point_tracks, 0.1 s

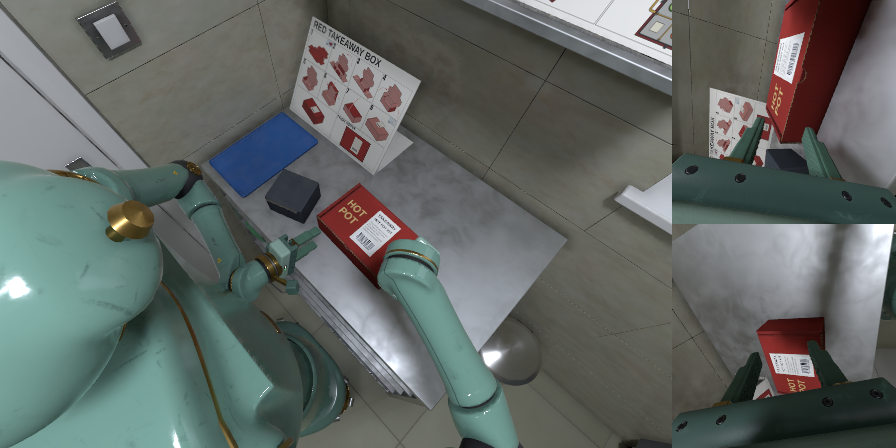R 149 88 647, 22 11 97, -66 75 7, 60. L -58 39 792, 71 -44 55, -20 63 75, 50. Base. Camera 1670, -4 -46 -89
0: (407.4, 267.4, 0.531)
1: (420.5, 251.3, 0.644)
2: (394.0, 279.9, 0.650)
10: (273.1, 262.5, 0.726)
11: (310.2, 246.2, 0.818)
12: (314.1, 229.9, 0.765)
base: (0.000, 0.000, 0.000)

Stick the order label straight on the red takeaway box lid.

done
